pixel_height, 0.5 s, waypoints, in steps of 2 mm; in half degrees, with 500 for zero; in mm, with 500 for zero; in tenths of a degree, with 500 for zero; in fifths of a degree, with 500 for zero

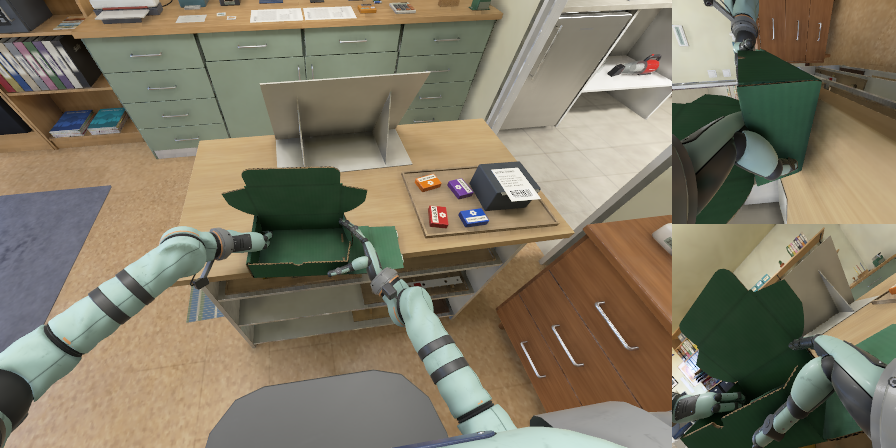R 1 535 344, -98 2 20, 19 -14 97, 81, tips 5 -19 99, 20 103 97, 11 110 99. L -184 571 393, -4 72 70, -100 2 -8, 5, tips 10 -29 104, 17 -46 103, 3 -46 105. Base. Head -8 50. Camera 1452, 0 79 61, 100 -1 0

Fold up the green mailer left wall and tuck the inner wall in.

R334247458499500500500t499500500i500500499m497499501 L259241435503502501495t502491498i501503499m501503499 B500500500 E500500
